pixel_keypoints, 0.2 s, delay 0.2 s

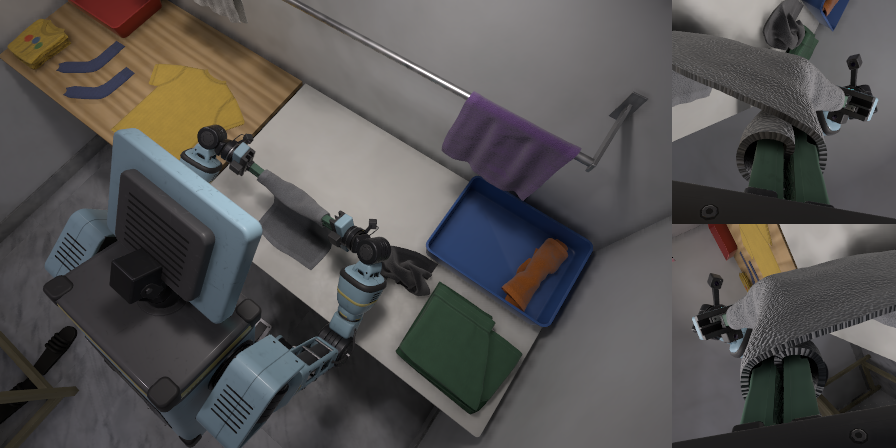R -45 -20 1132, -70 -43 56, 18 66 73, 3. L -212 -139 1188, 79 61 11, 35 -29 -89, 4. Base. Camera 1267, -5 -35 -94

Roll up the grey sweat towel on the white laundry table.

R520505537492479542494483536 L411391532443424534441429540 B500500500
